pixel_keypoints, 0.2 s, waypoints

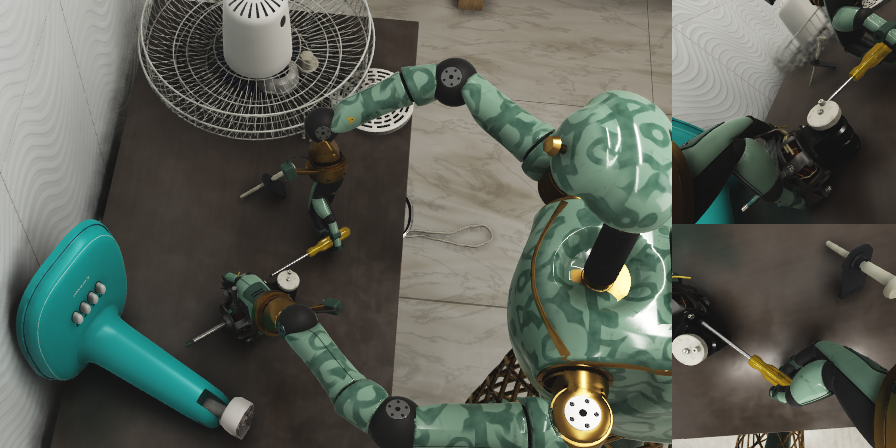R -2 32 1803, 33 94 -5, -29 15 94, 2, tips 12 31 104, 17 46 105, 4 45 105. L -133 128 1735, -17 40 90, 61 76 -22, 71, tips 3 0 103, 19 -84 106, 4 -81 105. Camera 1615, 3 -50 -86

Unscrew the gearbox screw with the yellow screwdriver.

R469427496497529499494532496t502505499i500495499m500501500 L423584503429652504401596502t511452490i498531502m500517499
